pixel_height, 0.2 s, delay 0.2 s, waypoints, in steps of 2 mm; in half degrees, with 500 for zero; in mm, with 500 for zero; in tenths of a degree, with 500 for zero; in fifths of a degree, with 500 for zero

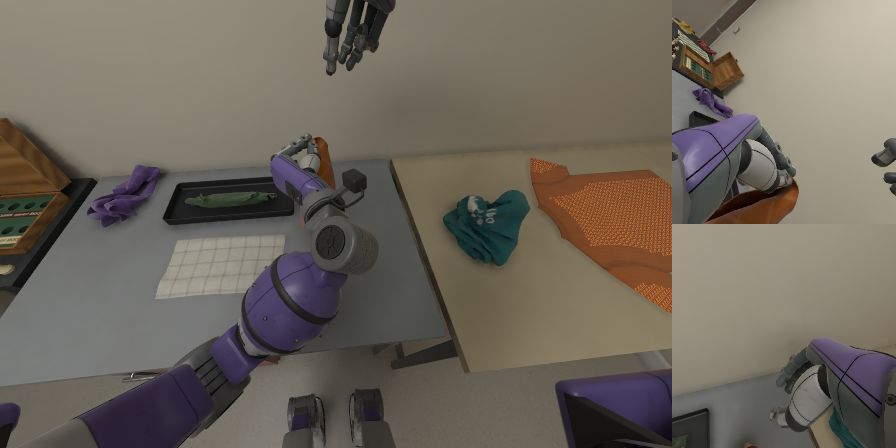R 6 138 405, -27 96 12, 57 6 82, 26, tips 15 26 124, 23 68 125, 6 67 125, -10 40 66. L -52 247 353, 19 6 98, 98 4 -20, 0, tips 12 -41 124, 22 -46 124, 6 -51 127, -10 -43 55. Base. Head -5 55. Camera 1340, 0 82 57, 100 0 0

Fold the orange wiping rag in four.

R371067596503495509501t500500500i500500500m500500500r500500501 L303134554498516527501t507470486i498512494m499517490r500501501 B500500500
